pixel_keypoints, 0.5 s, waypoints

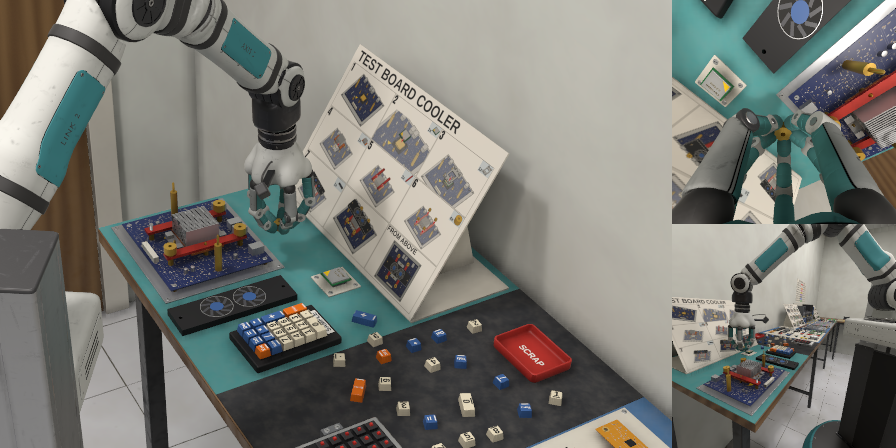R -92 -5 1818, -1 83 56, -42 -51 75, 15, tips 0 -16 146, 14 -5 146, 9 12 146, -9 12 146, -16 -6 146. Base. Camera 1085, 4 -83 -56

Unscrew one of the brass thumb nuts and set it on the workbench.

R469443514467541516469530511t500513493i481502489m492488492r508485490l517507489 B500500500
